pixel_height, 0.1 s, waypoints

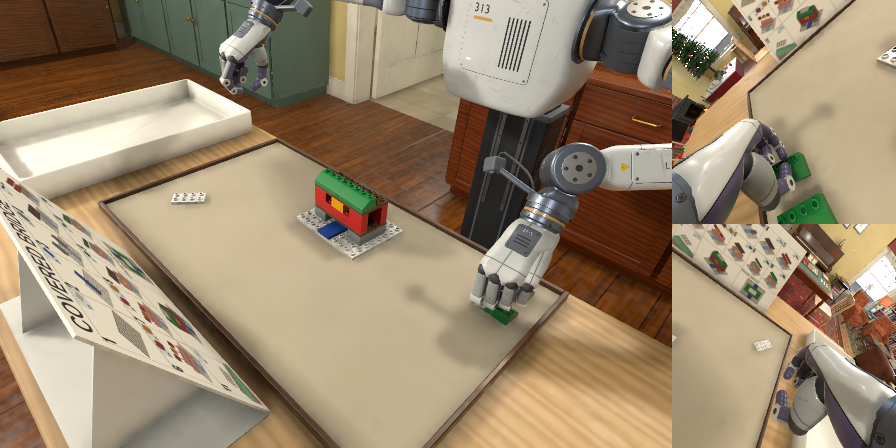R -175 338 916, 0 100 0, -77 0 -64, 8, tips 17 30 107, 18 63 108, 6 44 74, -10 41 66, -22 39 59. L 246 494 488, 0 100 0, 72 0 70, 0, tips 18 -35 106, 19 -54 108, 7 -44 69, -10 -40 61, -21 -39 55. Base. Camera 519, 2 59 81, 100 -3 0

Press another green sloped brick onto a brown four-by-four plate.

R245093180500500499499t500500501i499500500m500500500r500500499l500500499 L490298033500500500501t500496498i500504498m500500496r500500497l500500498 B500500500
